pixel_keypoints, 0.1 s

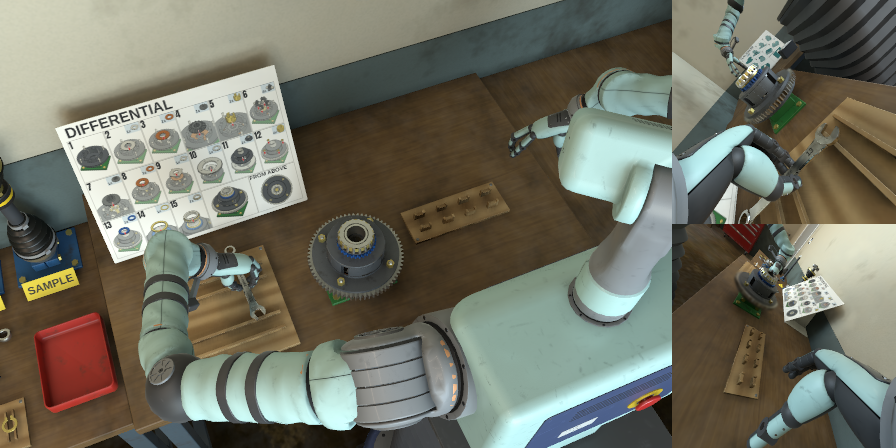R 396 -137 1281, 1 52 85, -99 -12 8, 81, tips 13 -8 104, 18 86 105, 4 86 105. L -175 116 1260, 9 51 85, -91 39 -14, 10, tips 13 -27 104, 17 -49 106, 4 -50 105. Base. Camera 1180, -1 -52 -85

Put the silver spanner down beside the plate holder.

R716334500723399500674390500t500500501i500500500m500500500 L397518497406568498416562497t501493498i500506498m500503499 B500500500
